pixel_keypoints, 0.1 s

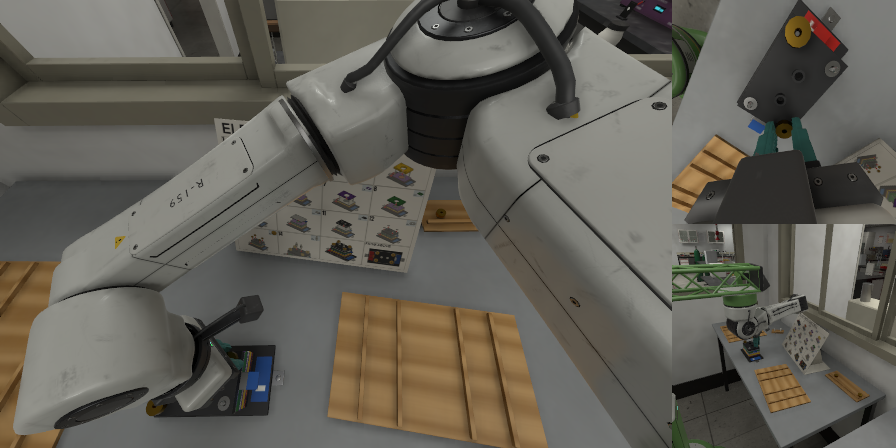R -174 217 363, 0 53 85, -74 -57 35, 24. Base. Camera 525, 0 -52 -85

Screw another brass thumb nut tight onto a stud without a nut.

R348698499401723493380680507
